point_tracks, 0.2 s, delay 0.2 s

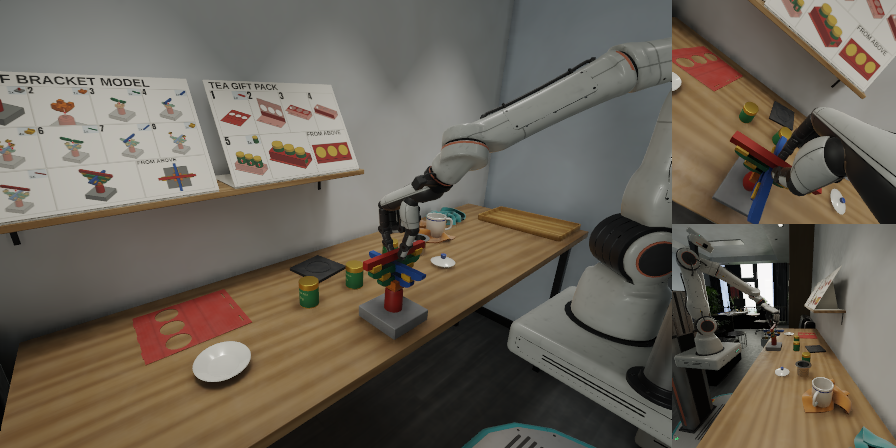R 151 63 811, 0 94 34, -62 -27 74, 2, tips 22 51 177, 23 85 178, 10 64 89, -15 60 79, -31 59 72. Base. Camera 536, -1 -94 -34
0: (399.3, 201.9, 0.769)
1: (399.6, 250.0, 0.802)
2: (392.7, 247.0, 0.819)
3: (0.022, 0.051, 0.177)
4: (0.023, 0.085, 0.178)
5: (0.010, 0.064, 0.089)
6: (-0.015, 0.060, 0.079)
7: (-0.031, 0.059, 0.072)
base: (0.000, 0.000, 0.000)

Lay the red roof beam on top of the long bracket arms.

0: (399.5, 201.8, 0.769)
1: (401.3, 250.7, 0.798)
2: (391.4, 246.4, 0.822)
3: (0.022, 0.040, 0.177)
4: (0.022, 0.094, 0.178)
5: (0.010, 0.061, 0.093)
6: (-0.015, 0.060, 0.083)
7: (-0.030, 0.057, 0.076)
